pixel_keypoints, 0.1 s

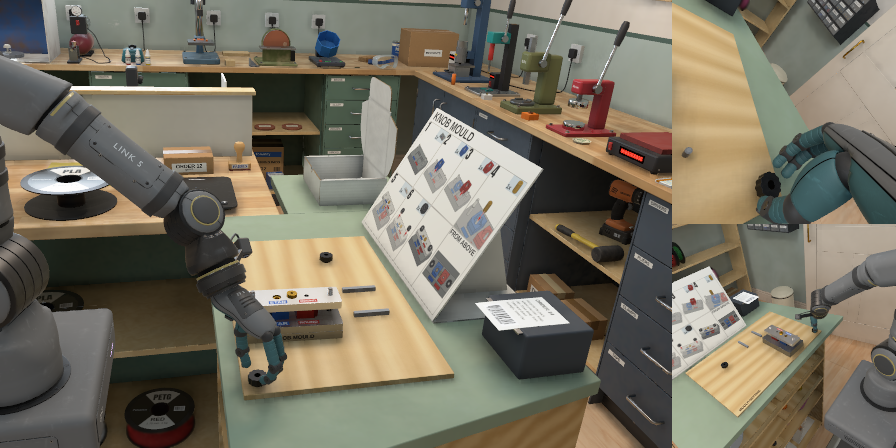R -106 192 822, -5 92 40, 76 29 -58, 30, tips 13 18 104, 20 61 105, 5 60 105. Base. Camera 1398, 5 -92 -39

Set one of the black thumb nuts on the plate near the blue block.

R421604505410710502432731507t500504500i500496500m500495500 B500500500
